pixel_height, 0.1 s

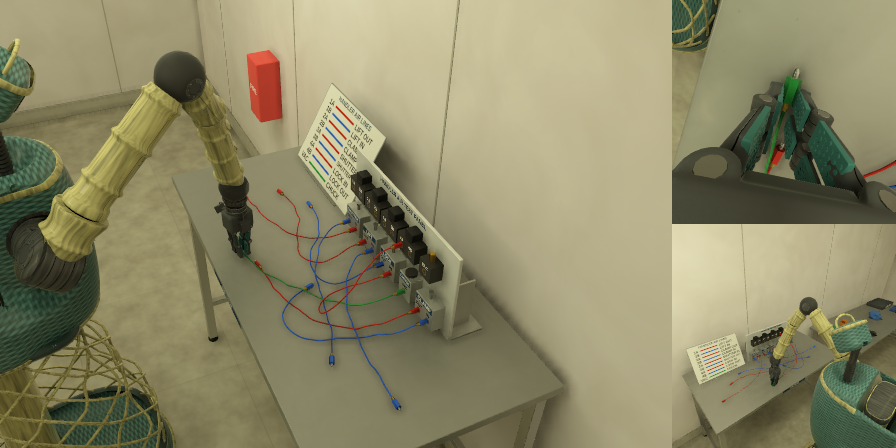R -294 1336 1598, 0 100 0, 79 0 61, 13. Base. Camera 1368, 0 61 79, 100 0 0

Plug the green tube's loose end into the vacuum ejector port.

R244240072500513500487 B500500500
